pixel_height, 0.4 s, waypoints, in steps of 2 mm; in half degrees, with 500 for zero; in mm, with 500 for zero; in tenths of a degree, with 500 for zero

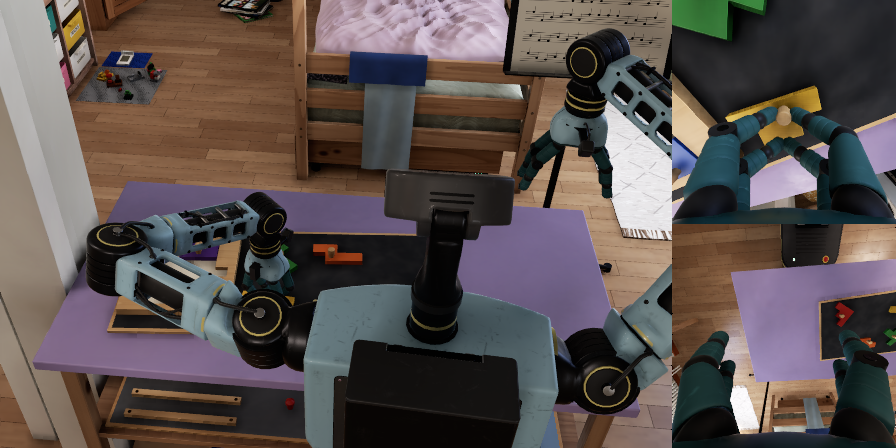R 384 686 950, 0 100 0, -99 0 15, 112, tips 19 -66 131, 19 66 131, -19 66 131, -19 -66 131. L -123 1060 1043, 0 100 0, 87 0 -49, 10, tips 18 13 130, 19 -13 131, -19 -6 128, -19 5 128. Base. Camera 1860, 1 64 77, 100 -1 0

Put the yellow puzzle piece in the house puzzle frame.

R564179587i500500500m500500500r500500500 L259280420501530500490t500487495i500520490m500512494r500488494 B500500500
